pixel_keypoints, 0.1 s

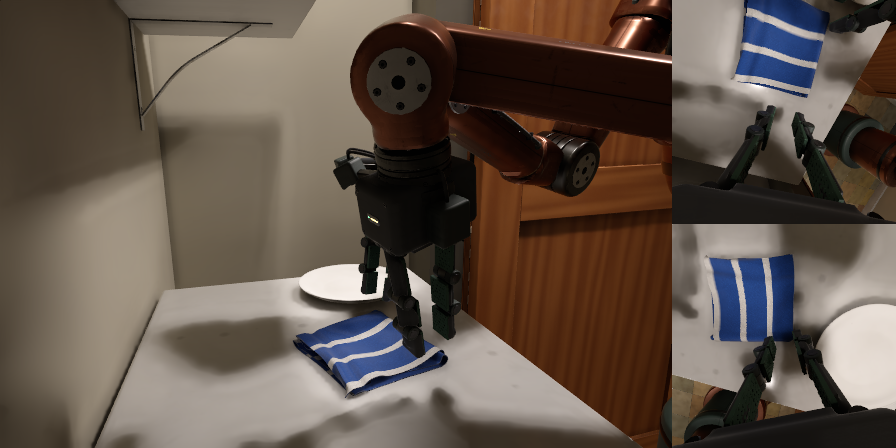R 66 88 645, -10 99 9, -69 -13 71, 30. L 99 110 463, 17 86 47, 85 -37 37, 30. Camera 290, -2 -98 -21

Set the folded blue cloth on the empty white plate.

R552477499556602499531590499 L582508500
